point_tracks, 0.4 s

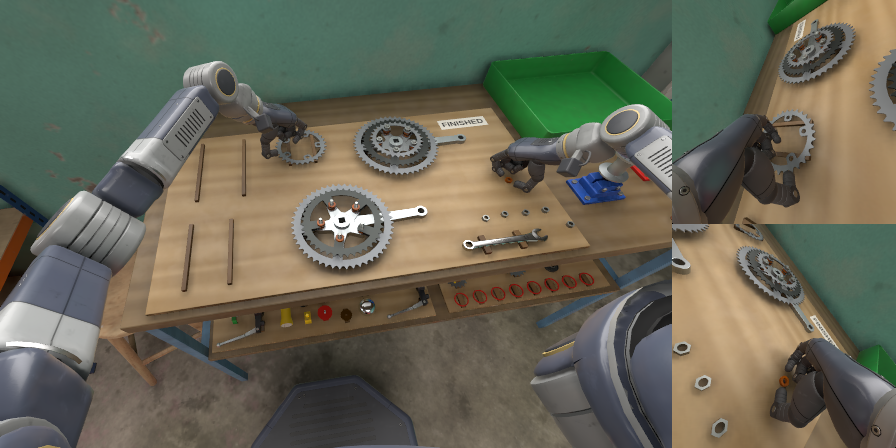R 395 -98 710, 0 56 83, -62 -65 44, 15, tips 17 26 106, 17 68 107, 6 43 74, -10 40 66, -21 39 60. L -119 -176 733, 0 56 83, -73 57 -39, 29, tips 16 -16 107, 16 -77 107, 6 -44 74, -9 -40 66, -21 -39 59. Base. Camera 541, 0 -56 -83
0: (534.3, 140.0, 0.610)
1: (512.9, 185.1, 0.702)
2: (499.8, 176.2, 0.718)
3: (0.017, 0.026, 0.106)
4: (0.017, 0.068, 0.107)
5: (0.006, 0.043, 0.074)
6: (-0.010, 0.040, 0.066)
7: (-0.021, 0.039, 0.060)
10: (277.1, 104.6, 0.634)
11: (276.7, 153.9, 0.724)
12: (293.0, 144.1, 0.743)
13: (0.016, -0.016, 0.107)
14: (0.016, -0.077, 0.107)
15: (0.006, -0.044, 0.074)
16: (-0.009, -0.040, 0.066)
17: (-0.021, -0.039, 0.059)
base: (0.000, 0.000, 0.000)

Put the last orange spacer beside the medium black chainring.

0: (534.3, 140.0, 0.610)
1: (511.5, 184.1, 0.704)
2: (501.3, 177.1, 0.716)
3: (0.017, 0.030, 0.106)
4: (0.017, 0.061, 0.108)
5: (0.006, 0.044, 0.074)
7: (-0.022, 0.039, 0.059)
10: (277.0, 104.7, 0.634)
11: (276.7, 153.9, 0.724)
12: (292.9, 144.1, 0.743)
13: (0.015, -0.017, 0.107)
14: (0.016, -0.077, 0.108)
15: (0.006, -0.044, 0.073)
16: (-0.010, -0.040, 0.065)
17: (-0.022, -0.040, 0.059)
